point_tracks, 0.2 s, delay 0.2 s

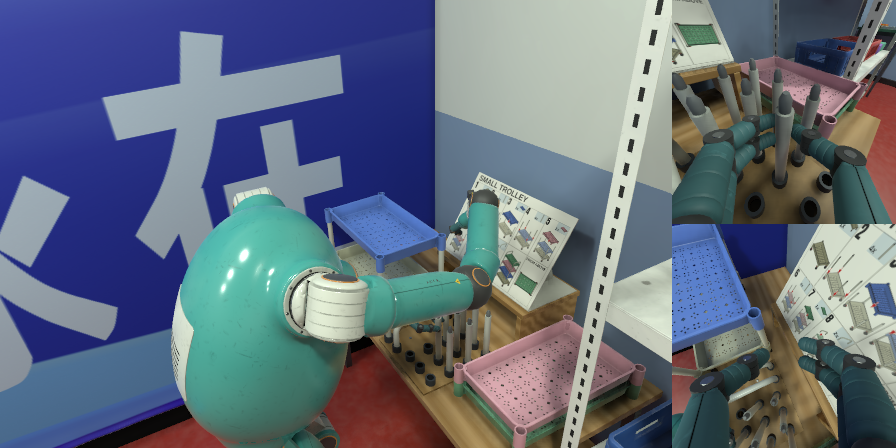R 395 21 1427, 9 31 95, 99 -15 -4, 31, tips 0 -25 145, 12 24 147, -12 24 147. L 292 293 1384, 89 40 -21, -40 47 -79, 13, tips 0 15 145, 12 -15 146, -12 -15 146. Base. Camera 1660, -10 -87 -48
0: (474.5, 217.0, 1.313)
1: (458.5, 231.3, 1.428)
2: (475.5, 228.7, 1.425)
3: (0.000, -0.025, 0.145)
4: (0.012, 0.024, 0.147)
5: (-0.012, 0.024, 0.147)
10: (397.5, 305.5, 1.409)
11: (434.1, 327.3, 1.371)
12: (436.7, 320.1, 1.397)
13: (0.000, 0.015, 0.145)
14: (0.012, -0.015, 0.146)
15: (-0.012, -0.015, 0.146)
base: (0.000, 0.000, 0.000)

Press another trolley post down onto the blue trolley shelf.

0: (474.5, 217.1, 1.313)
1: (458.5, 231.3, 1.428)
2: (475.4, 228.8, 1.425)
3: (0.000, -0.024, 0.145)
4: (0.012, 0.023, 0.147)
5: (-0.012, 0.023, 0.147)
10: (395.2, 282.7, 1.385)
11: (433.0, 302.7, 1.354)
12: (434.6, 298.5, 1.369)
13: (0.000, 0.005, 0.141)
14: (0.012, -0.007, 0.143)
15: (-0.012, -0.008, 0.143)
